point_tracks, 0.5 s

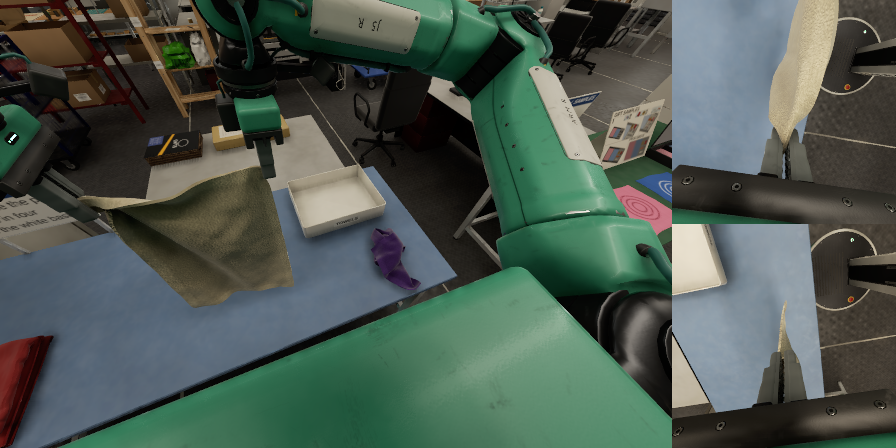R -113 -92 373, -6 63 77, 36 74 -58, 3. L -355 -20 317, 7 58 81, 36 74 -56, 4. Base. Head -20 52. Camera 803, 0 -61 -79
0: (250.5, 88.7, 0.281)
1: (265.7, 163.7, 0.380)
2: (268.2, 171.8, 0.367)
10: (-34.7, 131.8, 0.220)
11: (81.8, 215.2, 0.311)
12: (86.4, 203.1, 0.324)
base: (0.000, 0.000, 0.000)
head: (-0.348, 0.909)

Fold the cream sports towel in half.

0: (248.3, 80.1, 0.273)
1: (264.5, 159.2, 0.372)
2: (266.7, 166.4, 0.360)
10: (-47.6, 122.9, 0.213)
11: (75.9, 209.8, 0.305)
12: (80.0, 199.7, 0.316)
